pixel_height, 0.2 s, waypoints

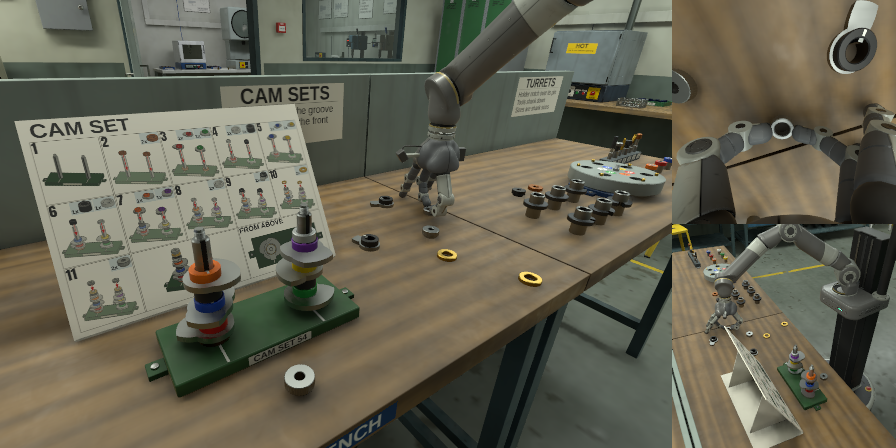R 240 350 845, -1 100 1, -19 -1 98, 23, tips 0 -26 158, 30 109 170, 0 20 160, -30 110 169. Camera 362, 1 43 90, 100 -3 0

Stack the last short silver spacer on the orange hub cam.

R429205020500500500485t500505498i500495502m500492497r500492505
